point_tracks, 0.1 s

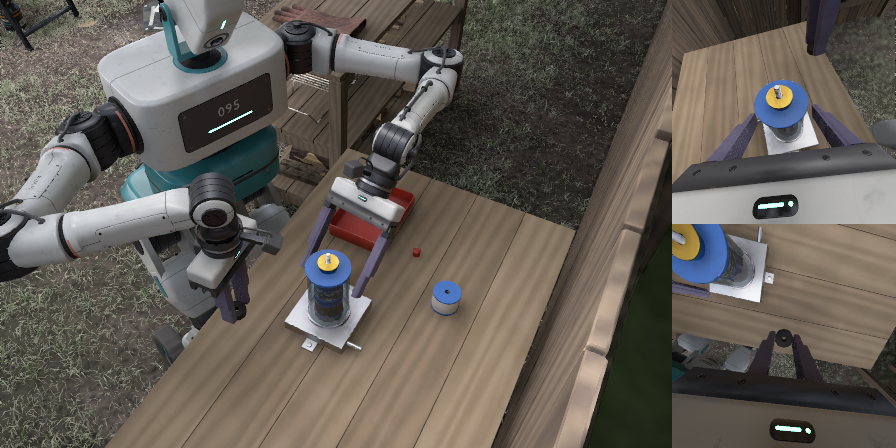R -170 139 1067, 0 67 75, -43 68 -60, 32. L -7 93 1128, -41 90 16, -81 -44 40, 102. Base. Camera 1819, 0 -67 -74
0: (225.2, 261.2, 0.977)
1: (242.5, 293.7, 1.083)
2: (226.5, 316.9, 1.051)
10: (359.3, 214.5, 1.109)
11: (304.5, 258.9, 1.152)
12: (359.3, 291.1, 1.103)
base: (0.000, 0.000, 0.000)

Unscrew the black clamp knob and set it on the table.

0: (217.3, 281.0, 1.002)
1: (229.8, 317.7, 1.097)
2: (223.5, 326.7, 1.085)
10: (355.4, 222.4, 1.112)
11: (300.3, 266.4, 1.153)
12: (354.9, 299.0, 1.105)
